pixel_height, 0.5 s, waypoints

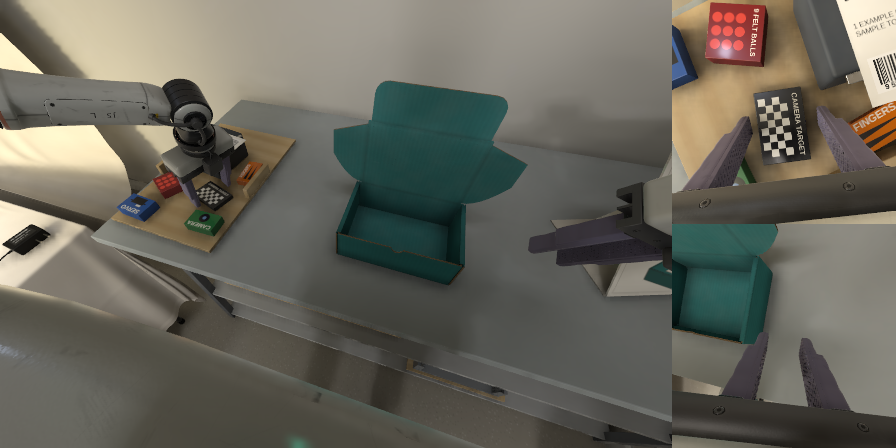R 321 323 201, -19 90 38, 91 31 -26, 39. L -312 452 459, -27 94 20, 60 0 80, 80. Base. Head 17 52. Camera 483, 0 79 62, 100 0 0

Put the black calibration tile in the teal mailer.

R552249160 L211190029500501500470 B500500500 E499500
